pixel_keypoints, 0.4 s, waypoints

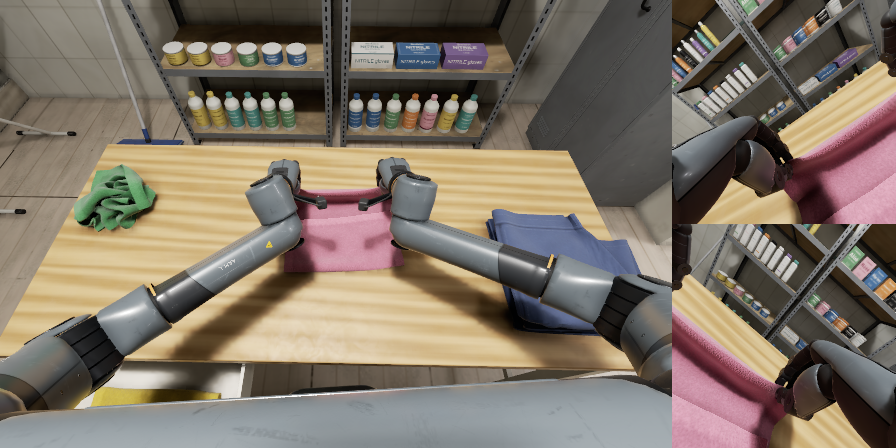R 119 -89 790, 0 31 95, -5 -95 31, 0, tips 18 45 120, 25 60 125, 6 58 124, -13 54 121. L -102 -82 778, 1 32 95, 5 95 -32, 0, tips 18 -44 120, 25 -61 125, 6 -59 124, -13 -54 121. Base. Head -3 58. Camera 1487, 0 -53 -85

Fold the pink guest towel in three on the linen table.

R557444449549471464548458460t502519491i499483494m500491496r500500500 L448447443456475459456463456t502481491i499518493m500509496r500500500 B500500500 E500499
